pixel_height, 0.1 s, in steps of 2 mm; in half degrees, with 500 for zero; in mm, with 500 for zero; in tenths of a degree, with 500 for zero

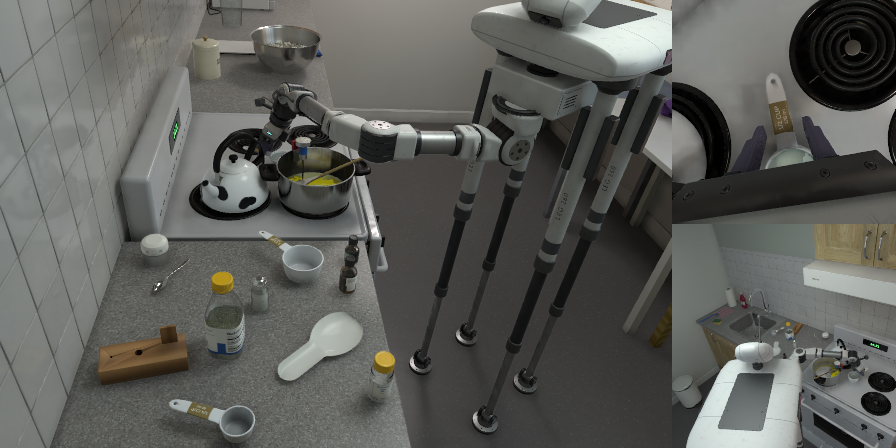R -165 822 1503, -36 92 12, 32 0 95, 50. Base. Camera 1781, 4 58 81, 100 -7 0

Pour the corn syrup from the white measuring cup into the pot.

R264154474499501501500 B500500500
